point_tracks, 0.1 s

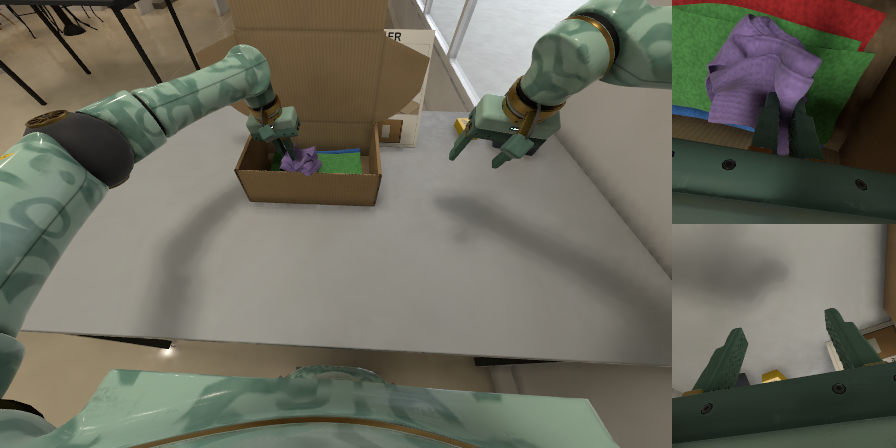R 281 -134 450, 1 31 95, -97 -21 8, 75. L -128 -186 606, 19 49 85, -98 4 19, 10. Base. Head 3 56. Camera 475, 0 -56 -83
0: (521.7, 108.8, 0.336)
1: (499.4, 160.6, 0.446)
2: (451.1, 151.8, 0.454)
10: (268.4, 114.2, 0.505)
11: (282.6, 155.0, 0.609)
12: (293.2, 153.8, 0.603)
base: (0.000, 0.000, 0.000)
head: (0.052, 0.980)

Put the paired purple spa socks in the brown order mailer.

0: (521.6, 108.7, 0.336)
1: (499.4, 160.6, 0.446)
2: (451.0, 151.8, 0.454)
10: (265.1, 118.6, 0.514)
11: (280.7, 157.9, 0.618)
12: (290.2, 156.8, 0.613)
